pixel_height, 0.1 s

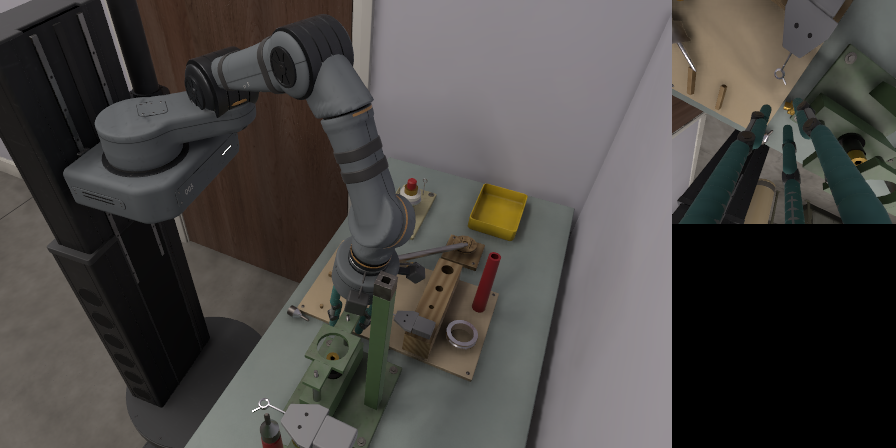R 25 754 552, -13 98 16, 72 21 -66, 40. Base. Camera 805, 0 68 73, 100 0 0

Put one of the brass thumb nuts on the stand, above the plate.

R348317051500500499500 B500500500
